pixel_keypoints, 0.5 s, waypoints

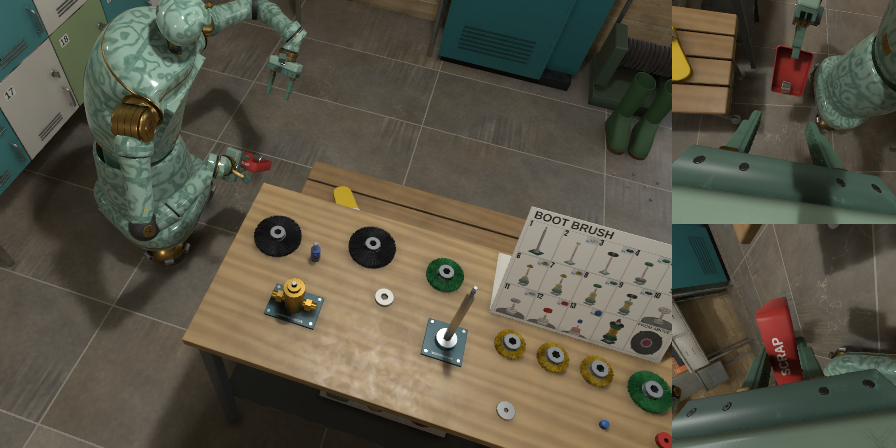R -330 -218 1905, 28 -16 95, -31 92 25, 34. L -208 -469 1901, -30 88 37, -89 -40 23, 62. Base. Camera 1994, 6 -58 -82

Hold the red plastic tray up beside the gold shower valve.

R402341462422326459419345462 L450254500432297500451309500 B500500500
